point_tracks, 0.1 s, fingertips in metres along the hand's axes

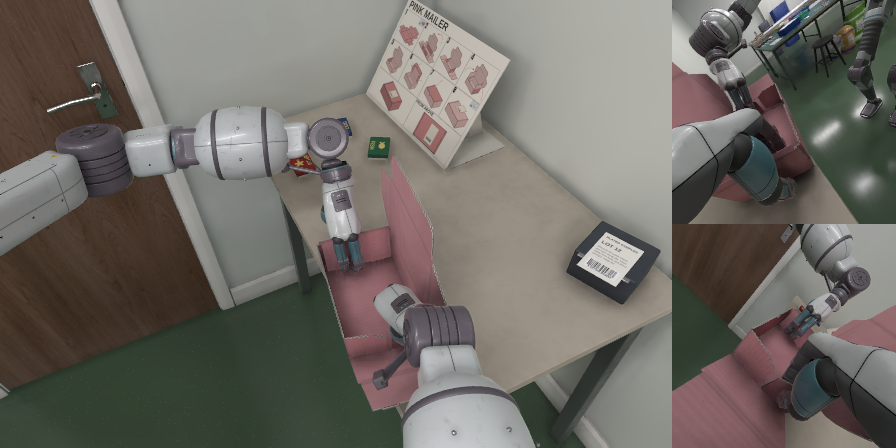R 129 200 928, 26 53 81, -42 -69 59, 0, tips 19 48 151, 26 65 153, 5 64 154. L 15 65 1086, 8 68 72, -29 -68 67, 37, tips 21 -30 153, 30 -87 155, 6 -88 155. Base. Camera 864, -7 -69 -72
0: (393.9, 305.6, 0.832)
1: (407.6, 335.9, 0.922)
2: (402.2, 327.1, 0.934)
3 thumb: (0.019, 0.048, 0.151)
4 index: (0.026, 0.065, 0.153)
5 middle: (0.005, 0.064, 0.154)
10: (337.6, 214.5, 0.999)
11: (338.2, 243.9, 1.106)
12: (346.2, 263.0, 1.067)
13 thumb: (0.021, -0.030, 0.153)
14 index: (0.030, -0.087, 0.155)
15 middle: (0.006, -0.088, 0.155)
base: (0.000, 0.000, 0.000)

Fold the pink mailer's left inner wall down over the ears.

0: (395.8, 308.9, 0.838)
1: (408.8, 339.3, 0.929)
2: (403.3, 330.5, 0.940)
3 thumb: (0.026, 0.081, 0.136)
4 index: (0.029, 0.044, 0.143)
5 middle: (0.007, 0.052, 0.148)
10: (338.4, 214.4, 1.001)
11: (338.8, 243.8, 1.107)
12: (346.8, 262.9, 1.068)
13 thumb: (0.021, -0.029, 0.154)
15 middle: (0.006, -0.087, 0.154)
